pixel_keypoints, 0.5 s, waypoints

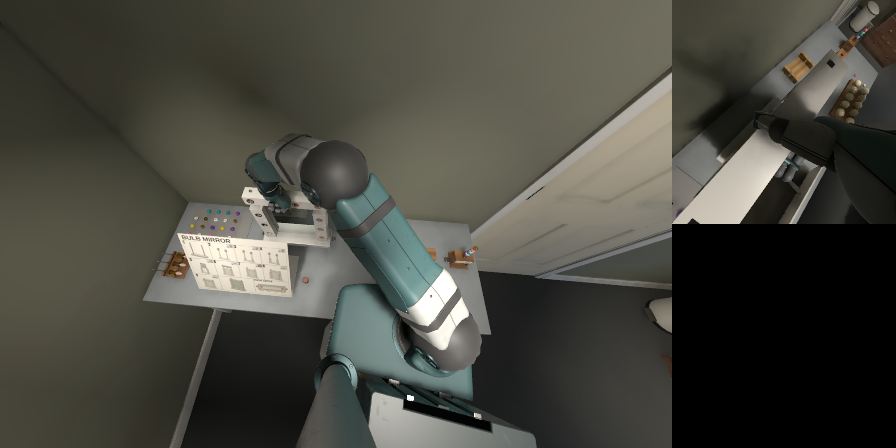R -235 -59 821, -59 33 74, 80 36 48, 0, tips 82 62 84, 20 36 111, 5 40 110. Base. Head 12 62. Camera 1028, 0 -47 -88

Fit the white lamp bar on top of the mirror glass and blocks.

R449455506433474506438477506t476517496i500503502m500500499 B500500500
